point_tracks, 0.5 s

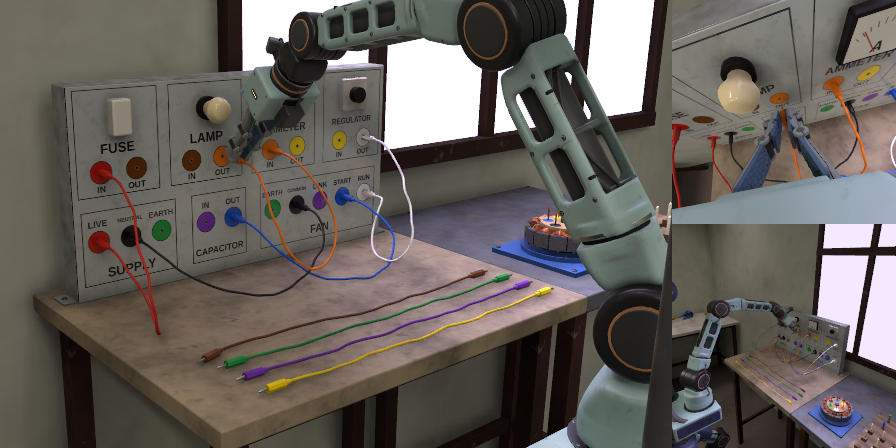R -157 -122 1424, -47 51 72, 77 -15 62, 11. Base. Camera 504, 2 -96 -28
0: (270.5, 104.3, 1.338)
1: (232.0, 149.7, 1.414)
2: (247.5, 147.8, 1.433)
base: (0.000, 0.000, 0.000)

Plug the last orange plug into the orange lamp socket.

0: (269.0, 105.9, 1.342)
1: (233.1, 150.6, 1.422)
2: (243.3, 149.4, 1.434)
